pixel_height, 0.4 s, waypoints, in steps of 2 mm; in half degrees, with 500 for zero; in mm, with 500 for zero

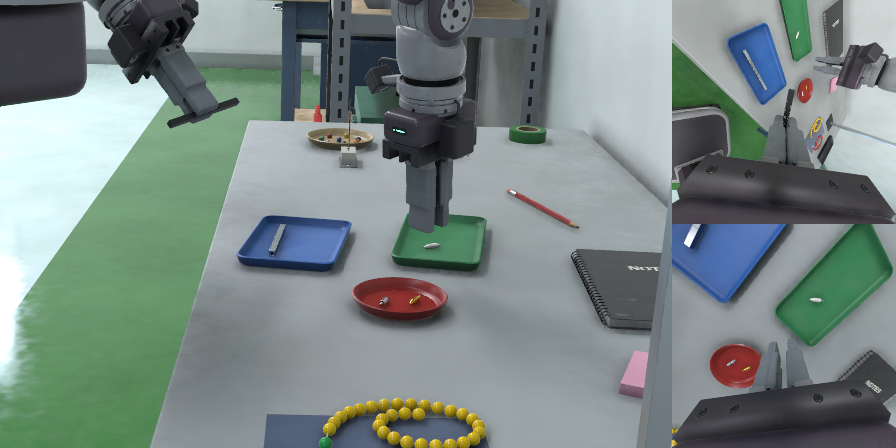R 110 332 1089, 5 99 10, 70 -11 71, 13. L -143 236 1165, 60 70 -39, 47 -70 -53, 6. Camera 1201, 1 30 95, 100 -3 0

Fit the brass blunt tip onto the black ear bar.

R415231435497578509500 L198105482500500500494
